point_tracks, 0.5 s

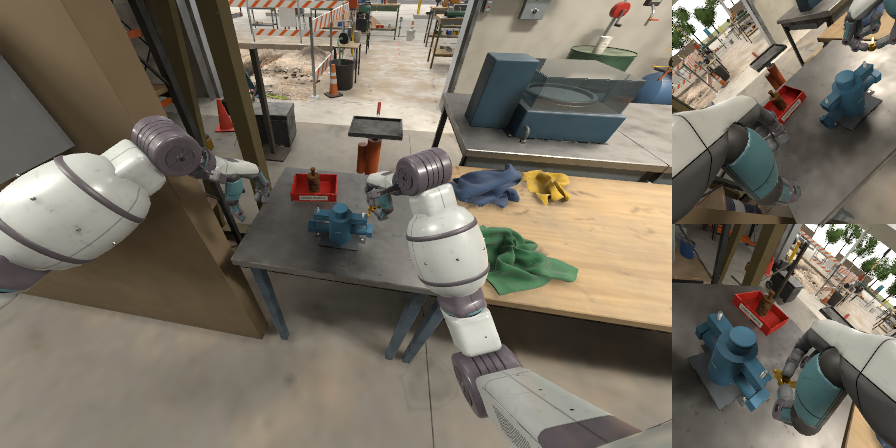R 118 -40 724, -2 65 76, -28 -73 62, 3, tips 24 40 132, 28 72 135, 9 55 80. L -229 -50 655, 0 70 71, -42 65 -64, 61, tips 21 -17 153, 33 -99 155, 9 -99 155. Base. Head -12 45. Camera 624, 0 -70 -71
0: (381.0, 177.7, 0.633)
1: (376.1, 212.3, 0.717)
2: (373.1, 206.9, 0.731)
3: (0.024, 0.040, 0.132)
4: (0.028, 0.072, 0.135)
5: (0.009, 0.055, 0.080)
10: (237.5, 165.9, 0.569)
11: (240.3, 213.9, 0.629)
12: (259.7, 195.8, 0.681)
13: (0.021, -0.017, 0.153)
14: (0.033, -0.099, 0.155)
15: (0.009, -0.099, 0.155)
base: (0.000, 0.000, 0.000)
head: (-0.210, 0.790)

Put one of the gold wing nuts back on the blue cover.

0: (369.5, 179.7, 0.641)
1: (365.5, 213.4, 0.726)
2: (362.9, 208.8, 0.738)
3: (0.025, 0.044, 0.131)
4: (0.028, 0.068, 0.133)
5: (0.009, 0.055, 0.079)
10: (237.3, 165.8, 0.570)
11: (240.2, 213.8, 0.629)
12: (259.6, 195.8, 0.681)
head: (-0.212, 0.790)
